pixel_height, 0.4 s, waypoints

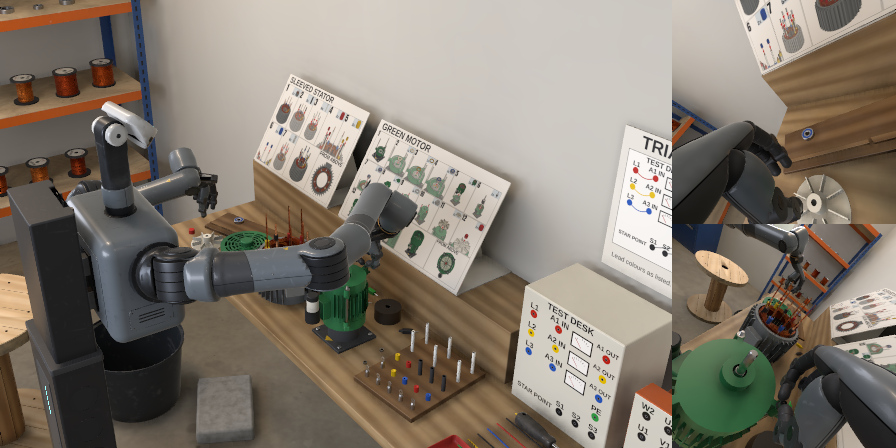R 78 1107 1807, 1 100 0, -56 0 83, 0, tips 16 35 107, 25 55 109, 6 45 63, -13 42 57. L -383 1173 2236, 0 100 -1, -22 -1 -98, 36, tips 17 -20 123, 26 -73 125, 6 -73 125, -13 -40 67. Base. Camera 1292, 0 48 88, 100 0 0

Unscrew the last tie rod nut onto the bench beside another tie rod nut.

R364264185501407500500t502510495i499490494m500500500r500499500 L206208119500500500499t500500500i500501500m500500500r500500500 B500500500
